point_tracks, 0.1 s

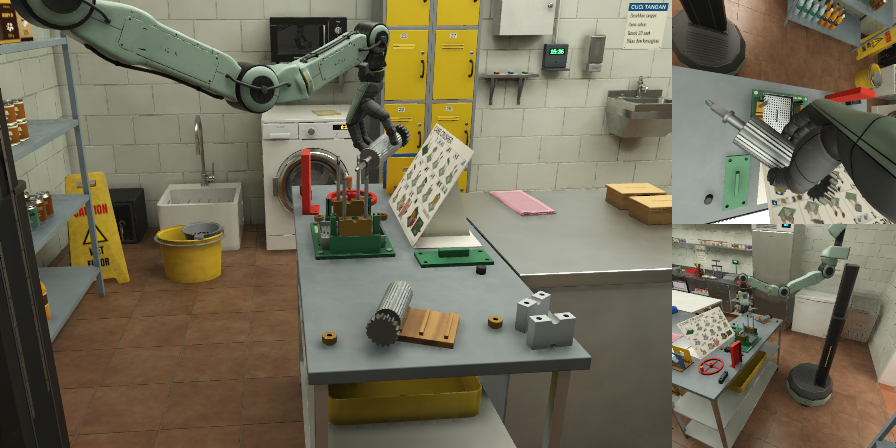R 116 -196 1509, 55 83 10, -69 39 61, 49, tips 20 22 148, 28 91 150, 6 90 150, -16 89 145. Base. Camera 1460, 0 -94 -33
0: (355.0, 104.2, 1.498)
1: (391.7, 138.2, 1.489)
2: (371.3, 151.2, 1.530)
3: (0.020, 0.022, 0.148)
4: (0.028, 0.091, 0.150)
5: (0.006, 0.090, 0.150)
6: (-0.016, 0.089, 0.145)
base: (0.000, 0.000, 0.000)

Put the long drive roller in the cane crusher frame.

0: (345.1, 100.8, 1.506)
1: (381.0, 134.5, 1.511)
2: (364.4, 145.7, 1.538)
3: (0.020, 0.057, 0.139)
4: (0.026, 0.068, 0.145)
5: (0.006, 0.078, 0.147)
6: (-0.016, 0.085, 0.144)
base: (0.000, 0.000, 0.001)
